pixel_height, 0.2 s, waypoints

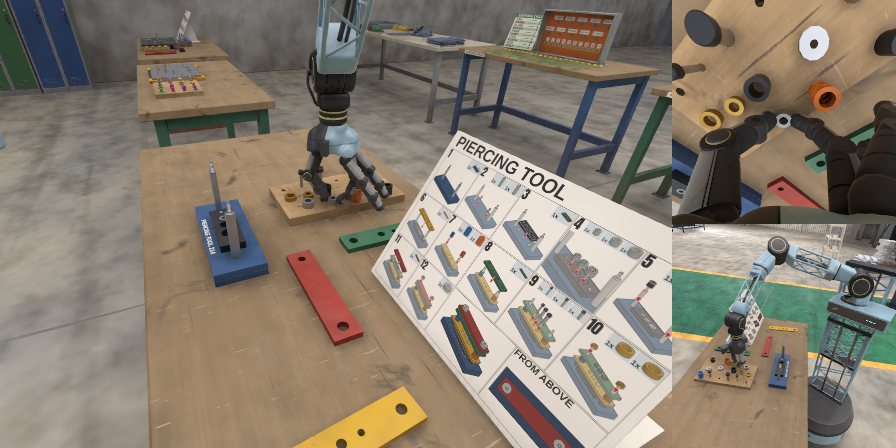R -1 422 793, 1 100 0, 95 -1 -30, 17, tips 0 -22 175, 30 117 163, 0 18 177, -30 118 163. Base. Camera 471, 1 54 84, 100 -1 0

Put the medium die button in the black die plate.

R331188064500500500485t500507498i500492505m500489496r500492506
